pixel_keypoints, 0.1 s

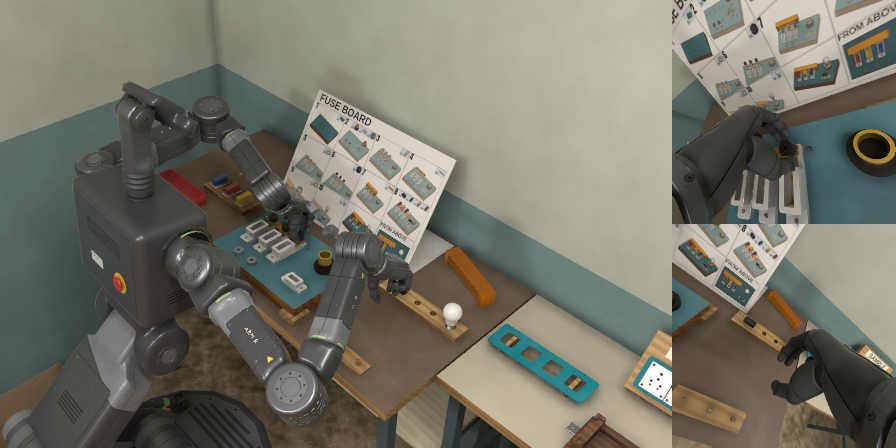R 108 153 1591, -1 79 62, 74 -41 53, 31, tips 15 24 124, 23 69 125, 6 70 125, -10 40 66, -22 39 60. L -93 26 1904, 0 79 61, -45 54 -71, 31, tips 15 -24 124, 24 -70 125, 6 -69 125, -10 -40 66, -21 -39 59. Base. Camera 1272, 1 -79 -62

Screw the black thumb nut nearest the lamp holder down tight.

R551540500538611499557593501t500500500m500501500r500500500l500500500 L462458500463521501464506500t500498500i500502500m500502500r500500500l500500500 B500500500
